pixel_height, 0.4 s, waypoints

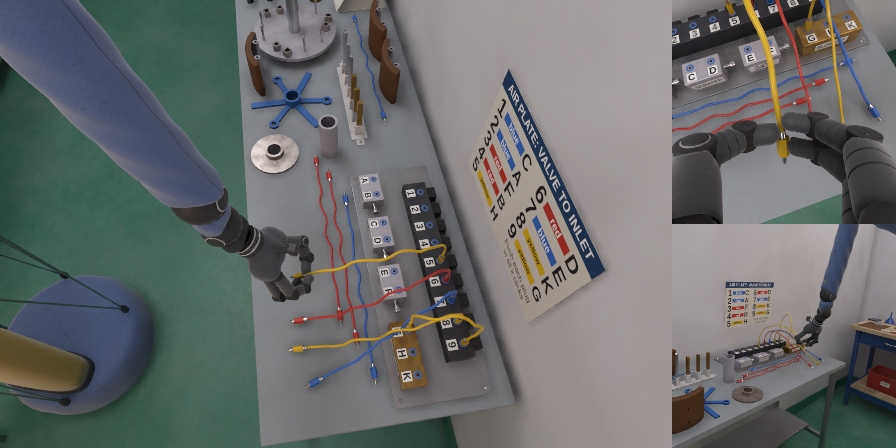R -79 895 342, 53 85 -6, -23 8 -97, 4, tips 0 -16 159, 15 6 160, -15 15 160. Base. Camera 1041, -1 88 47, 100 1 0

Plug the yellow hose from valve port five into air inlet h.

R339319167496499443496t500504498i500497498m500497499 B500500500
